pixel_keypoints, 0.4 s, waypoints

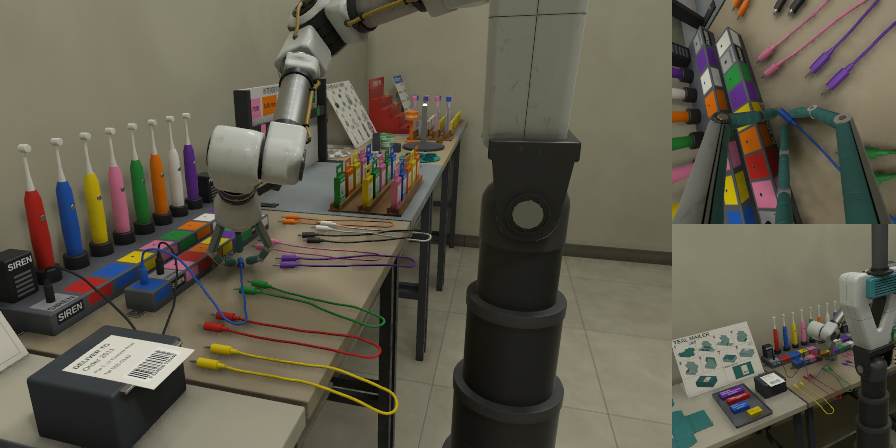R -184 62 1001, -13 56 82, 19 82 -54, 22, tips 0 -17 200, 15 9 199, -15 9 199. Base. Camera 391, -1 -95 -31

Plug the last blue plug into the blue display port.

R402500508403536509405568506t500500500i501500500m500500500 B500500500
